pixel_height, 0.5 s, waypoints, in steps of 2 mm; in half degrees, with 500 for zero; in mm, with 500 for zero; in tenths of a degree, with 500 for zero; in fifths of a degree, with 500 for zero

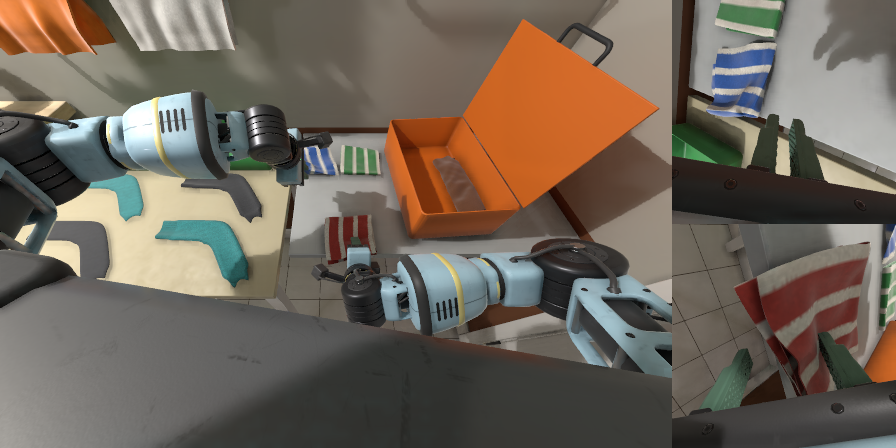R 49 534 248, 1 68 74, -2 -73 68, 70. L -83 413 426, 15 86 48, 1 49 -87, 13. Base. Head 9 57. Camera 1300, 0 84 54, 100 0 0

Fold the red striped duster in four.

R354260382499500500499 L303171443500500500500 B500500500 E500500
